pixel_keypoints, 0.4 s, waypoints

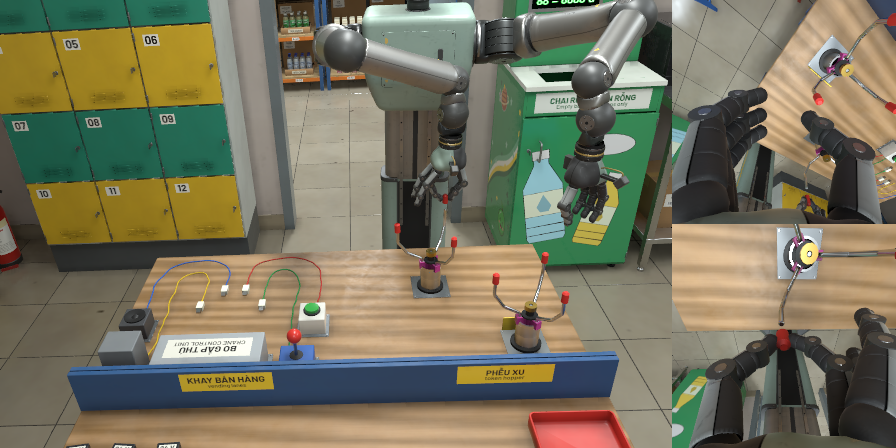R 293 -76 1582, 1 85 52, -100 5 -5, 7, tips 0 -14 144, 23 78 145, 0 11 146, -23 78 144. L 550 -20 1344, 5 85 52, -85 31 -43, 37, tips 0 28 145, 23 -26 147, 0 -26 146, -23 -26 146. Base. Camera 996, -5 -86 -51

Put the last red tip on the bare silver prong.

R611399502610459501603460501t500518491i500500500m500471484r500500500 L747415500731490501745481499t500500500i500500500m500500500r500500500 B500500500
